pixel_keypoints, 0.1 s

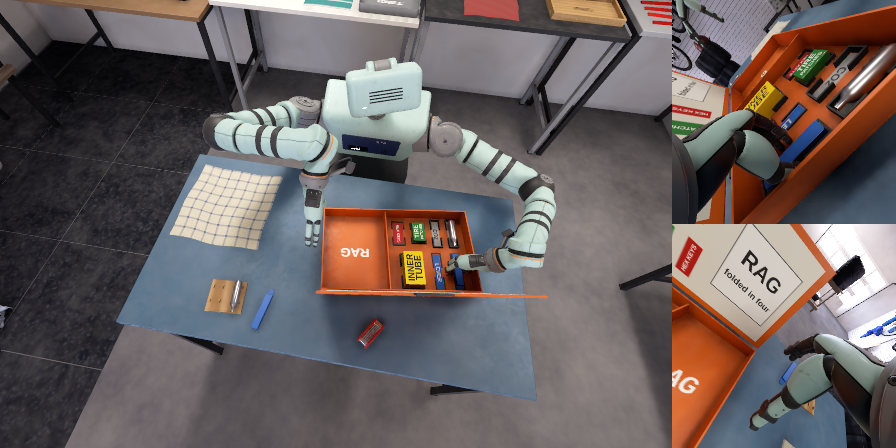R -48 4 787, -2 49 87, -16 86 -48, 81, tips 13 -10 103, 18 89 104, 3 90 105. L 354 135 920, -1 48 88, 100 6 -2, 27, tips 13 -20 104, 19 -59 105, 3 -59 105. Base. Camera 879, 2 -49 -87

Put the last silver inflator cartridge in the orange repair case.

R478461500 L637543500630569500611567500t499501500i499499500m501499500 B500500500
